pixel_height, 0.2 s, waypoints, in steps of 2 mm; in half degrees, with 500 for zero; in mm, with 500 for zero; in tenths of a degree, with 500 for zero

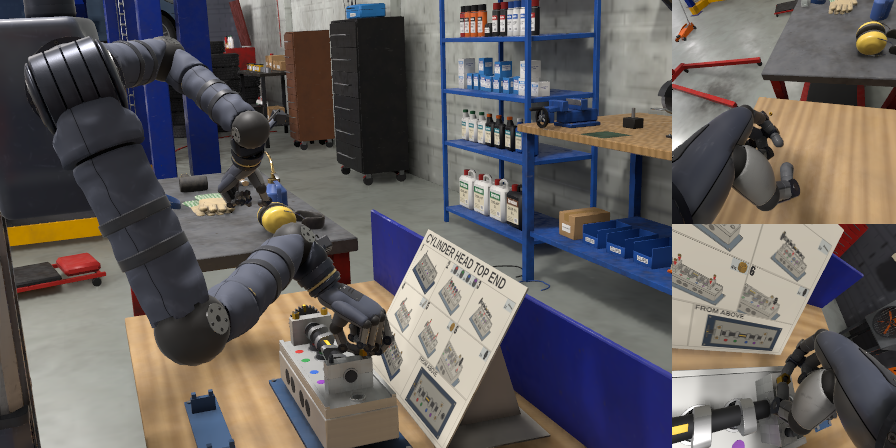R 18 526 1229, 0 100 1, 96 0 -28, 2, tips 18 34 106, 18 57 108, 6 45 63, -10 43 56, -22 41 51. L -189 358 1666, 30 92 25, 78 -8 -62, 12, tips 17 -28 106, 17 -66 108, 6 -44 74, -10 -40 66, -21 -39 59. Base. Camera 1452, -1 23 97, 100 5 0

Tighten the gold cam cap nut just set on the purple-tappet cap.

R363356463499519500498t500500500i500500500m500499500r500500500l501499500 L256207547500500500501t500501500i500499500m500500500r500500500l500500499 B500500500
